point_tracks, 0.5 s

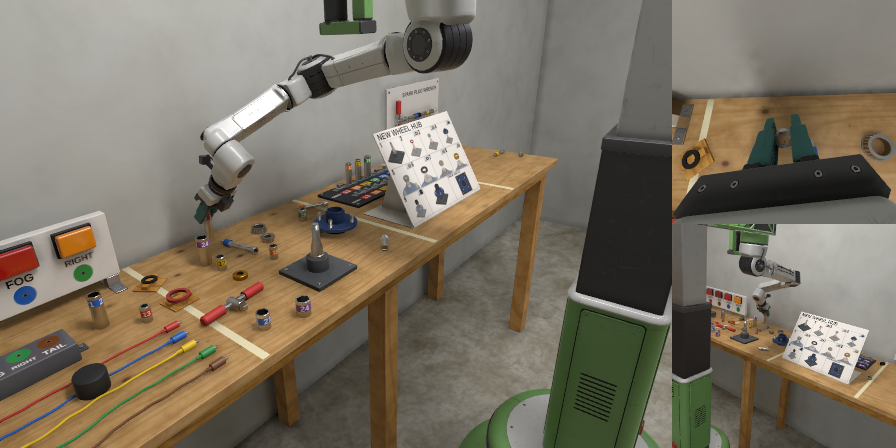R -360 -23 1261, -52 58 63, 53 -36 77, 21. Base. Camera 567, -5 -92 -40
0: (218.7, 187.0, 1.185)
1: (197.2, 217.2, 1.245)
2: (208.6, 211.9, 1.277)
base: (0.000, 0.000, 0.000)

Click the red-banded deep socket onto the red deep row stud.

0: (246.5, 161.1, 1.237)
1: (227.8, 189.8, 1.307)
2: (232.9, 187.7, 1.322)
